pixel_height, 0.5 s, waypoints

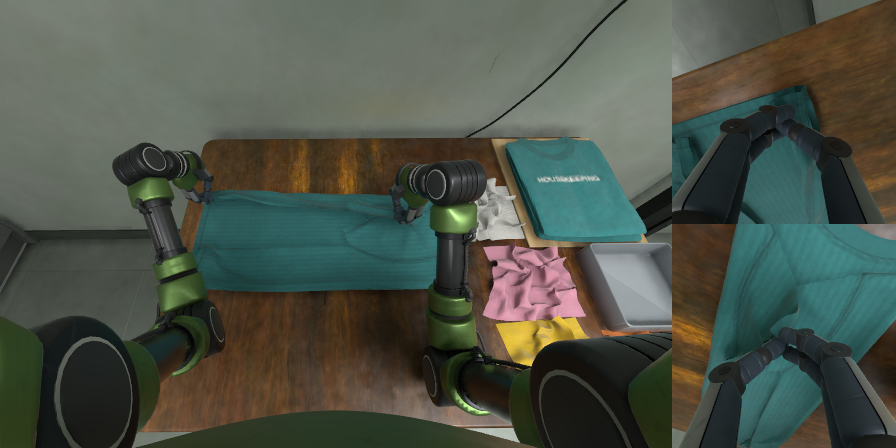R 155 628 392, -4 100 7, 47 8 -88, 0, tips 0 -8 145, 12 3 147, -12 5 147. L -354 692 485, 3 100 7, 38 -8 92, 0, tips 0 -1 143, 12 2 144, -12 -1 146. Base. Head 0 60. Camera 738, 0 87 50, 100 0 0

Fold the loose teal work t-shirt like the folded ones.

R398238058502498501500t500529481i500476486m500477487 L207200036502500499500t500477484i500518489m500522486 E501500
